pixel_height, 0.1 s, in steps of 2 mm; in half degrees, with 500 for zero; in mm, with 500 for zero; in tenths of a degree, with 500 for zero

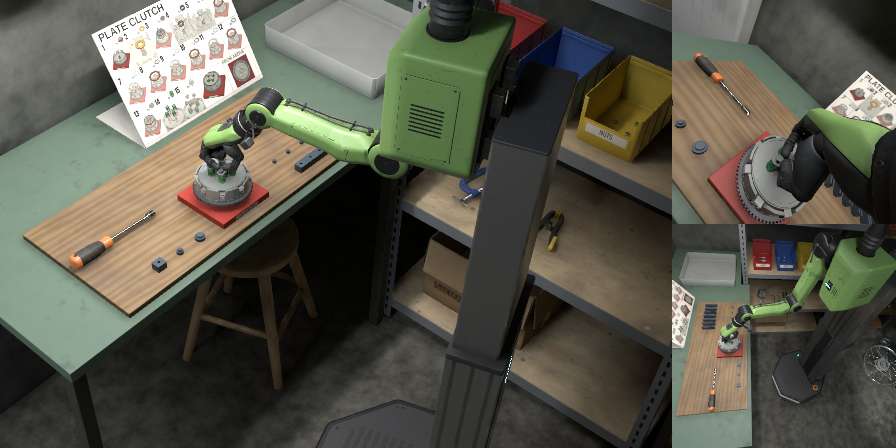R -207 1351 1590, 0 100 0, -92 -1 39, 0, tips 14 36 106, 20 53 108, 6 45 70, -10 41 62. Base. Camera 2317, 3 69 73, 100 -4 0

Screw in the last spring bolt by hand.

R220170483500500500501t504498500i499504500m500500499r500500499 B500500500
